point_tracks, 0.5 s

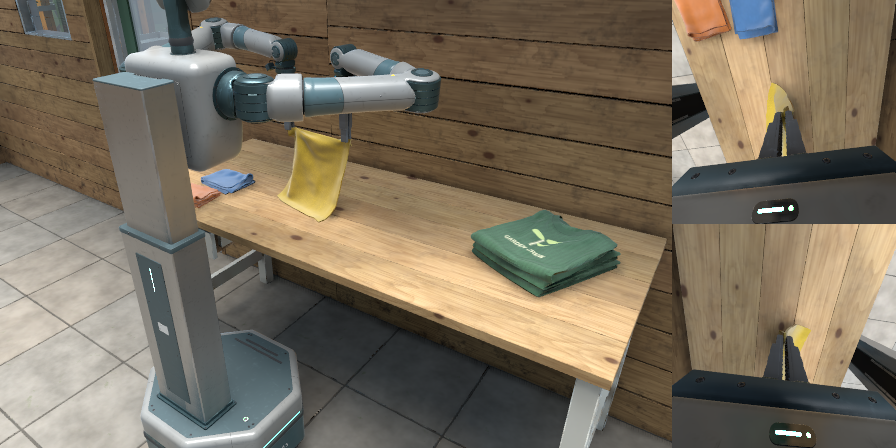R 33 -284 1750, 3 88 47, -59 39 -70, 5. L -164 -348 1879, 3 88 47, 59 -39 70, 7. Base. Camera 1648, -3 -88 -47
0: (344.3, 100.7, 1.693)
1: (347.2, 135.7, 1.759)
2: (342.7, 137.8, 1.741)
10: (286.2, 90.9, 1.823)
11: (291.0, 123.7, 1.889)
12: (286.0, 125.8, 1.870)
base: (0.000, 0.000, 0.000)

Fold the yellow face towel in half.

0: (358.6, 108.5, 1.740)
1: (361.2, 142.2, 1.806)
2: (356.8, 144.5, 1.787)
10: (300.9, 98.4, 1.870)
11: (305.2, 130.2, 1.937)
12: (300.4, 132.2, 1.918)
